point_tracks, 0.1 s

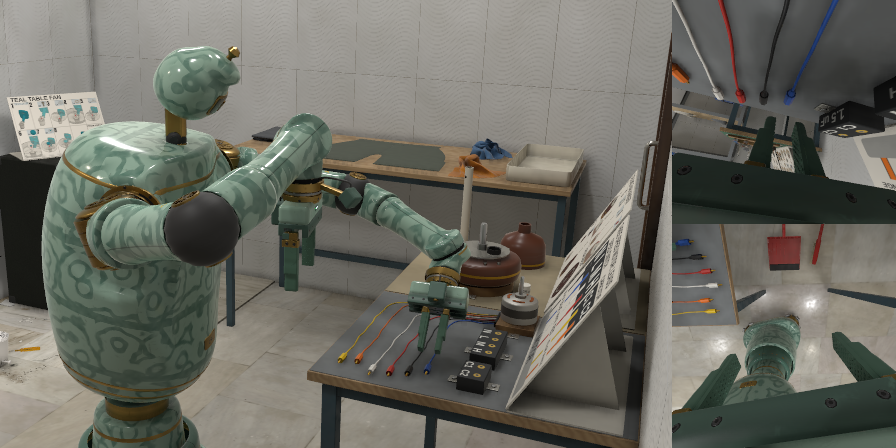R -58 74 1283, -3 96 29, -18 28 -94, 110. L 176 228 1497, -23 84 -49, 96 11 -26, 21. Base. Camera 1519, 3 -96 -29
0: (300.5, 197.3, 1.249)
1: (307.6, 256.3, 1.345)
2: (289.8, 283.4, 1.222)
10: (439.6, 288.2, 1.556)
11: (439.7, 346.0, 1.491)
12: (418.1, 342.7, 1.502)
base: (0.000, 0.000, 0.000)

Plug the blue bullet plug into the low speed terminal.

0: (300.2, 197.1, 1.249)
1: (307.5, 256.2, 1.345)
2: (289.7, 283.2, 1.222)
10: (438.6, 297.6, 1.562)
11: (438.9, 355.6, 1.497)
12: (417.4, 352.3, 1.508)
